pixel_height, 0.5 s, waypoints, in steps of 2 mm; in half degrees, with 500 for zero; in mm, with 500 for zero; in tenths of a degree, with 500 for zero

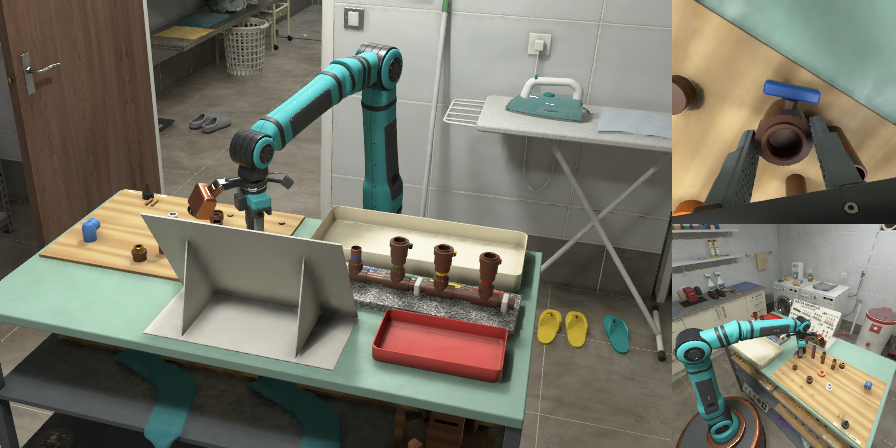R -185 884 1665, 0 100 0, 46 0 -89, 43. Base. Camera 1811, 1 46 89, 100 -2 0

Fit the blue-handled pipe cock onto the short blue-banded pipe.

R301219501500434500490 B500500500
